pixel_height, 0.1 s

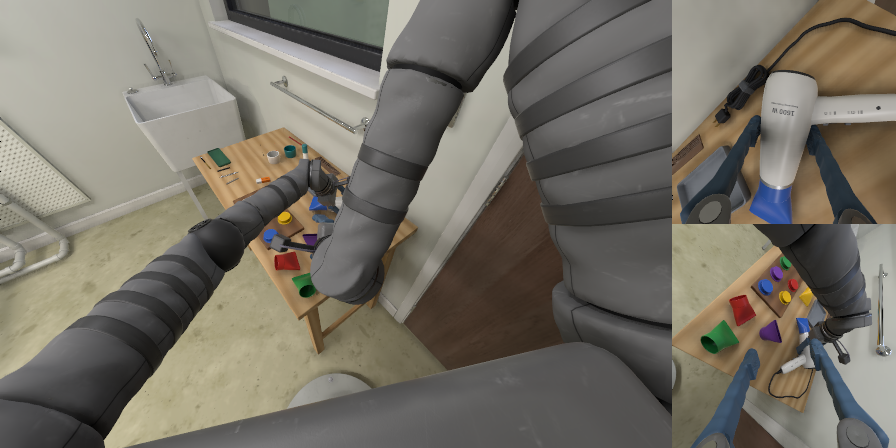R -42 435 329, -23 66 71, 7 -72 69, 80. L 36 606 618, 45 83 33, -13 43 -89, 69. Camera 643, 0 76 65, 100 0 0

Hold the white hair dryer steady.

R318237208500500500500 L343202051501500500512
